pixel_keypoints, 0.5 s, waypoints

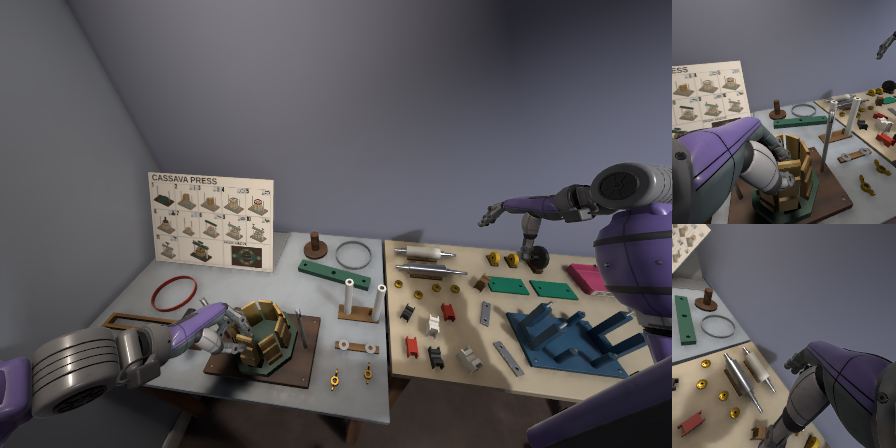R 394 33 527, 0 76 65, -29 -62 73, 96, tips 15 -12 123, 21 106 124, 4 106 125, -13 107 122. L -185 231 442, 49 68 54, -12 67 -73, 6, tips 15 -36 125, 24 -56 126, 6 -58 126, -10 -40 65. Base. Camera 605, 0 -76 -65

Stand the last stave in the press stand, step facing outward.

R694455500 L351633511403681508408664497t500498499i500501500m500501500r500499500 B500500500
